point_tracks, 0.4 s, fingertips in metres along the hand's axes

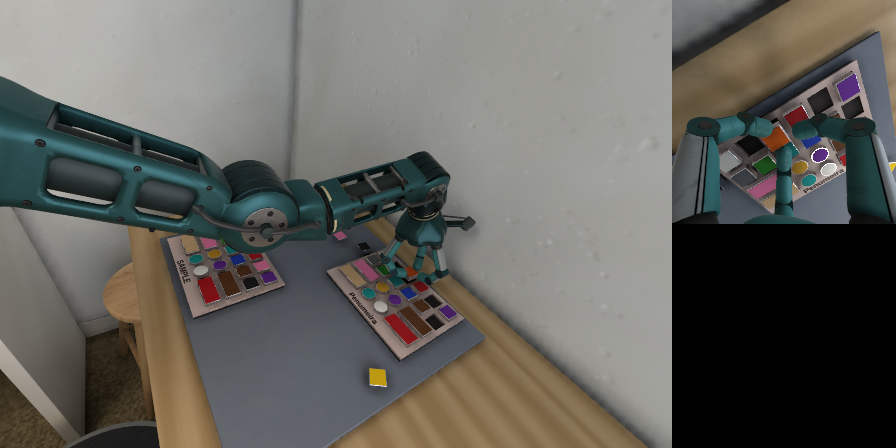R 161 108 650, -2 90 44, -43 39 -81, 28, tips 0 -23 137, 17 10 135, -21 12 137. Base. Camera 476, 12 -81 -58
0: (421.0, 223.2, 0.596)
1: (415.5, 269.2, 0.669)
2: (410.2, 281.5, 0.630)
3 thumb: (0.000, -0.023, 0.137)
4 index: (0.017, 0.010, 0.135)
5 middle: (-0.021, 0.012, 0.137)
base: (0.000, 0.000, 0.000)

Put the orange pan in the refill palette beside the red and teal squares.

0: (420.3, 224.1, 0.598)
1: (414.3, 271.7, 0.664)
2: (410.6, 280.3, 0.637)
3 thumb: (0.000, -0.021, 0.135)
5 middle: (-0.018, 0.008, 0.135)
